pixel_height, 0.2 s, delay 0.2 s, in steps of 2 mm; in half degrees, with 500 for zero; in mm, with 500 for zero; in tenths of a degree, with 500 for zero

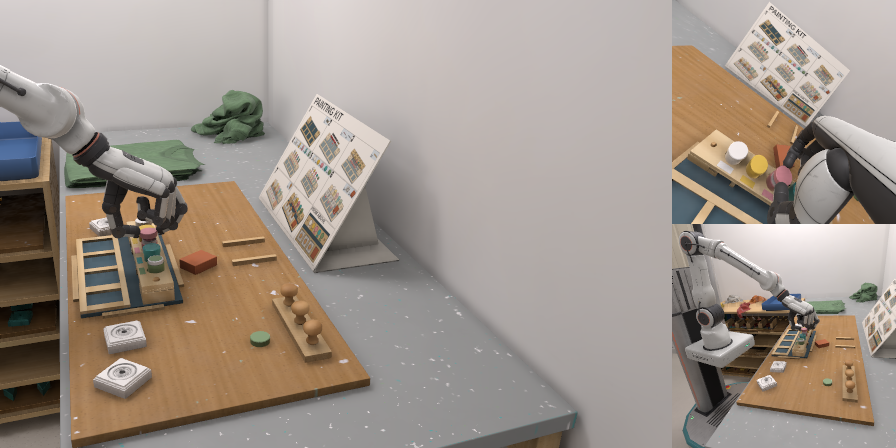R -333 532 1133, 3 100 1, 93 -3 35, 14, tips 24 41 154, 25 90 157, 9 63 92, -14 60 82, -31 58 74. Base. Camera 1416, 2 40 92, 100 -4 0

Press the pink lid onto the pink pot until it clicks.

R149241437500500500486t500503499i500497499m500500500r500500500l501500500 B500500500
